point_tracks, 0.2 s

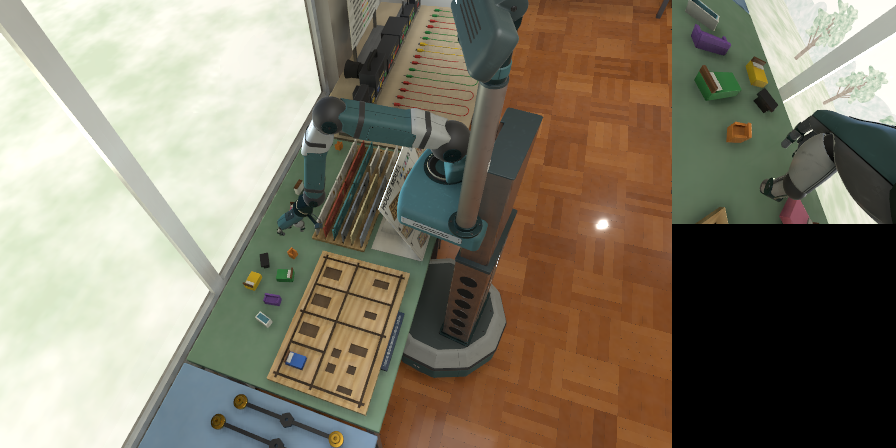R -163 27 1661, 8 40 91, -98 22 -1, 36, tips 15 11 124, 16 82 125, 6 44 74. Base. Camera 2203, -12 -56 -82
0: (285.3, 216.9, 1.552)
1: (298.5, 228.7, 1.662)
2: (283.7, 231.9, 1.661)
3: (0.015, 0.011, 0.124)
4: (0.016, 0.082, 0.125)
5: (0.006, 0.044, 0.074)
base: (0.000, 0.000, 0.000)

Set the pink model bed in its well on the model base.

0: (284.4, 201.2, 1.596)
1: (298.5, 215.1, 1.701)
2: (283.9, 216.5, 1.706)
